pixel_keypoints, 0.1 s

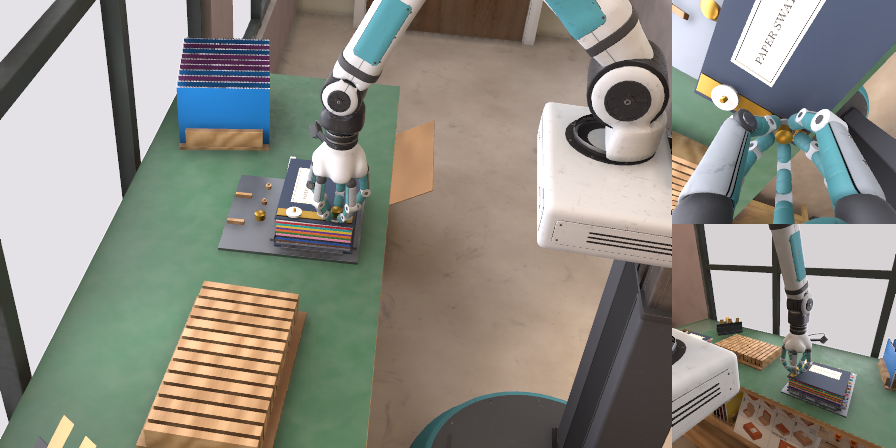R 1 -28 1636, -5 79 61, 89 31 -32, 25, tips 0 -20 146, 20 -6 146, 12 17 147, -12 17 147, -19 -6 147. Base. Camera 1076, 6 -79 -61

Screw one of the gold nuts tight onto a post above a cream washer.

R503397500491472500508482500t500504500i496501500m497496500r503496500l503501500 B500500500
